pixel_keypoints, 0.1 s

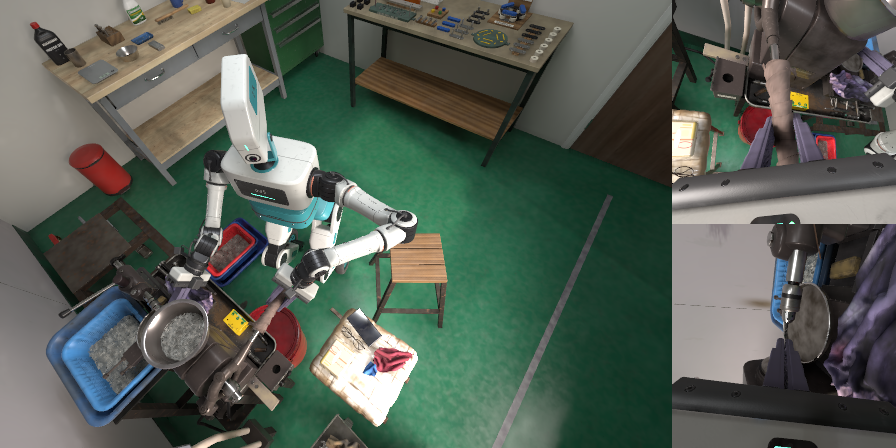R -548 297 983, -49 87 1, 33 18 93, 2. L -198 258 970, -55 59 59, -79 -59 -15, 30. Base. Camera 1175, -7 -52 -85

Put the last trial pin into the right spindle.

R349584505331635505335634496 L455592500433612501443621500 B500500500
